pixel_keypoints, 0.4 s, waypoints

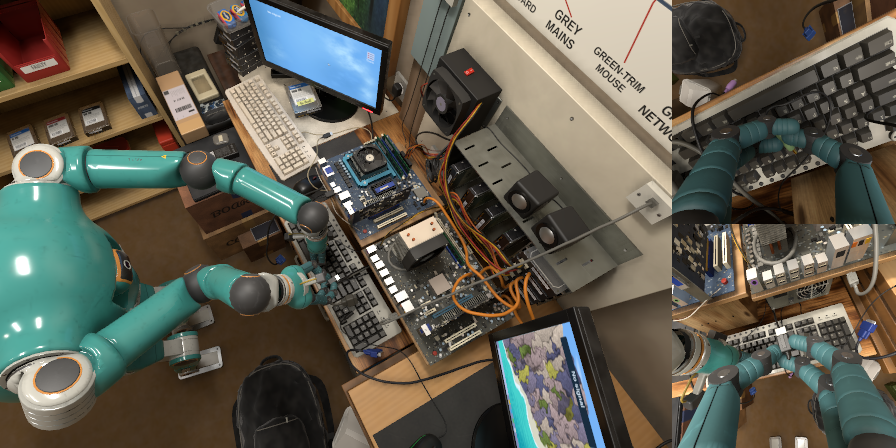R -21 134 825, 56 4 83, 30 92 -25, 0, tips 0 -10 145, 12 13 146, -12 0 144. L -48 76 1036, 2 39 92, 1 -92 39, 0, tips 0 6 130, 12 6 128, -12 -8 131. Base. Camera 1776, 2 -42 -91

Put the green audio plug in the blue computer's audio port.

R456593500t500519490i500485494m500491495 L480518515483535513482545513t500489492i500503497m500514493 B500500500
